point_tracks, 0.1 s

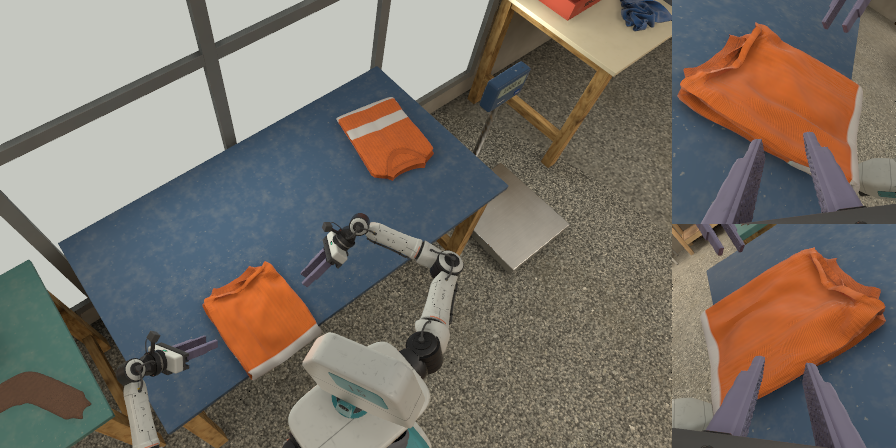R -98 177 1708, -67 68 30, -14 -52 84, 42. L -393 364 1593, 60 -12 79, 80 10 -59, 43. Base. Camera 1684, 3 -49 -87
0: (329.4, 252.5, 1.672)
1: (306.1, 282.5, 1.682)
2: (304.3, 271.1, 1.734)
10: (173.8, 354.2, 1.498)
11: (213.7, 344.0, 1.574)
12: (200.3, 339.1, 1.612)
base: (0.000, 0.000, 0.000)

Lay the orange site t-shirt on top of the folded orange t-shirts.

0: (332.5, 256.1, 1.665)
1: (310.5, 287.2, 1.677)
2: (306.3, 274.1, 1.726)
10: (176.3, 358.7, 1.491)
11: (216.5, 350.6, 1.567)
12: (202.6, 342.4, 1.604)
